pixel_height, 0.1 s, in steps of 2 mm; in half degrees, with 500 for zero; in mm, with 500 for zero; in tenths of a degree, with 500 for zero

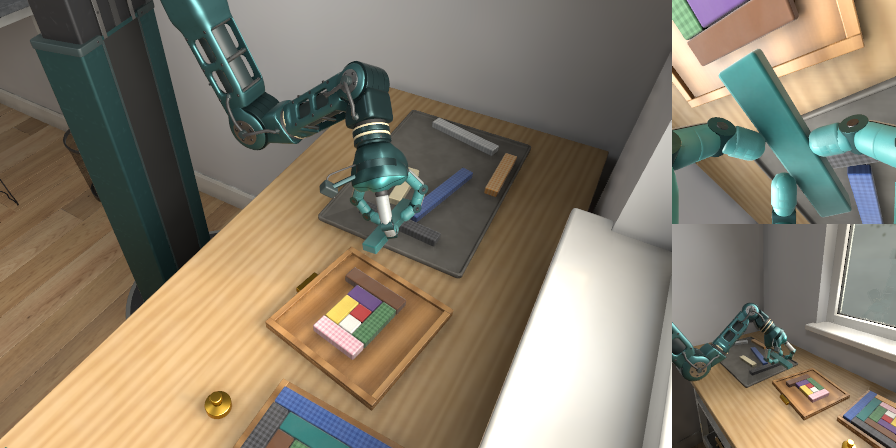R 102 627 628, 28 94 -20, 11 18 98, 33, tips 0 -23 136, 24 14 137, -20 11 136. Base. Camera 1473, 0 70 71, 100 0 0

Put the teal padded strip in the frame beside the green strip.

R395248425498504503485t500501499i494497498m503498498 B500500500
